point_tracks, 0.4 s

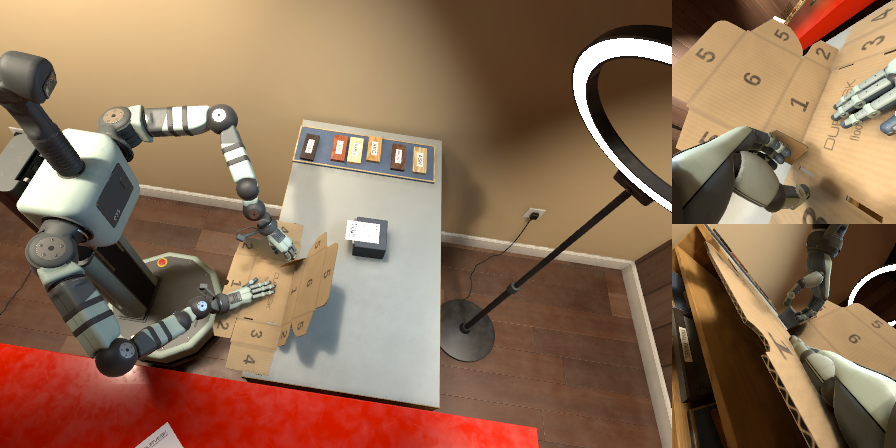R -279 249 1414, 35 30 89, 85 -51 -17, 25, tips 47 87 63, 22 120 82, 4 129 86, -15 121 83. L -180 107 1397, 0 55 84, -83 -47 30, 39, tips 13 -14 104, 17 -65 105, 3 -66 105, -10 -66 102. Base. Camera 2179, 7 -50 -86
0: (232.7, 290.9, 1.308)
1: (247.5, 299.4, 1.418)
2: (258.2, 293.1, 1.410)
3: (0.047, 0.087, 0.063)
4: (0.022, 0.120, 0.082)
5: (0.004, 0.129, 0.086)
6: (-0.015, 0.121, 0.083)
10: (277.4, 236.1, 1.297)
11: (274.5, 250.4, 1.406)
12: (288.4, 259.1, 1.388)
13: (0.013, -0.014, 0.104)
14: (0.017, -0.065, 0.105)
15: (0.003, -0.066, 0.105)
16: (-0.010, -0.066, 0.102)
base: (0.000, 0.000, 0.000)

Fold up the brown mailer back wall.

0: (234.0, 291.7, 1.315)
1: (247.5, 300.8, 1.425)
2: (257.7, 295.1, 1.420)
3: (0.048, 0.087, 0.064)
4: (0.022, 0.117, 0.082)
5: (0.002, 0.125, 0.090)
6: (-0.015, 0.117, 0.087)
10: (283.8, 221.2, 1.273)
11: (282.4, 235.3, 1.386)
12: (290.3, 248.8, 1.357)
13: (0.013, -0.013, 0.104)
14: (0.018, -0.066, 0.105)
